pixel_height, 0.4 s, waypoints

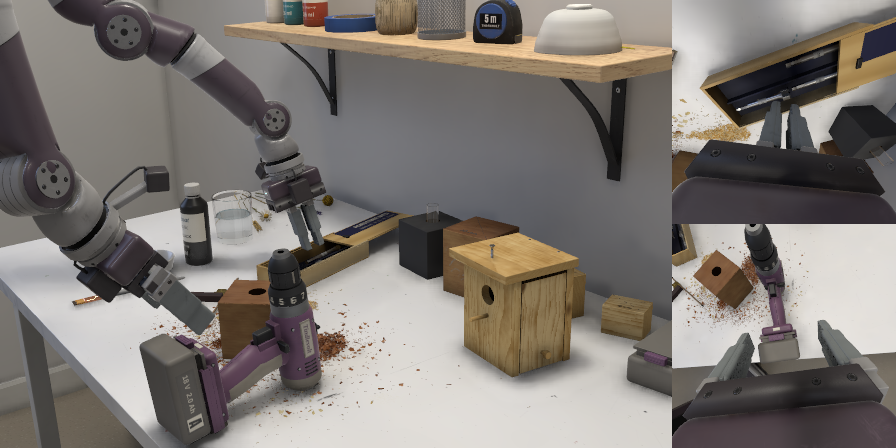R -197 384 891, 49 78 39, 63 0 -78, 90. L -64 492 1408, 27 96 -5, 89 -23 40, 13. Camera 559, -1 31 95, 100 4 0

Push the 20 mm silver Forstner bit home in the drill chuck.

R176305174499500501500 L305242065516559507500
